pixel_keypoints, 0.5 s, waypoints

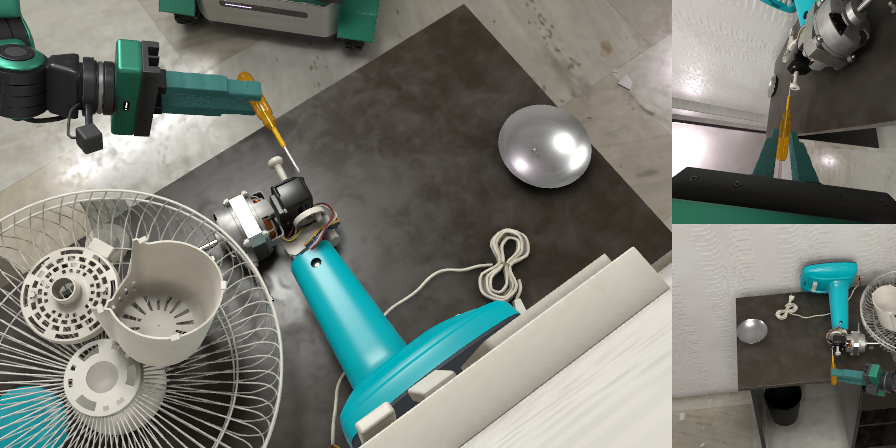R -111 -160 962, 94 1 34, -30 47 83, 20. Camera 901, 0 -35 -94

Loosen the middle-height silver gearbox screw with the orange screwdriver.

R319331546411310512413321497
